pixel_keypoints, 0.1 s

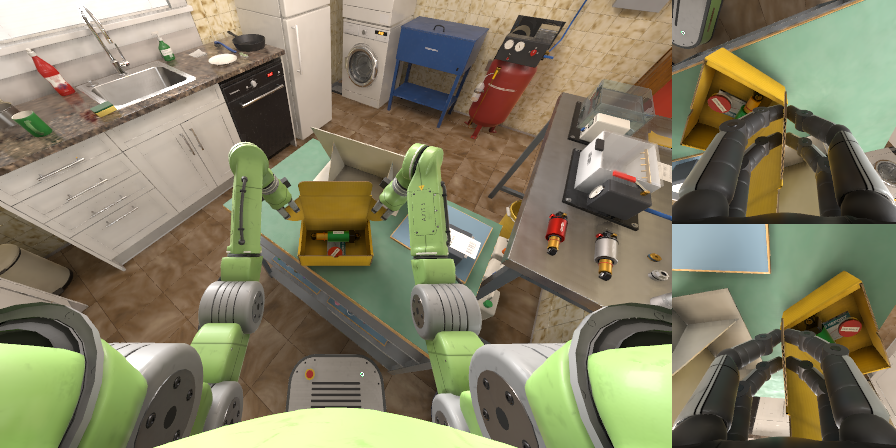R 150 -46 732, -17 35 92, -60 70 -38, 0, tips 18 -7 146, 18 6 146, -18 7 146, -18 -6 146. L -152 -49 733, 18 36 92, -57 -72 40, 0, tips 18 7 146, 18 -6 146, -18 -7 146, -18 6 146. Base. Head 0 54. Camera 1563, 0 -58 -81

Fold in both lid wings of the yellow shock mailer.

R558457490545478494541483495t500515492i500478487m500477487r500520489 L439455489453477493457482495t500484492i500523488m500521489r500479488 B500500500
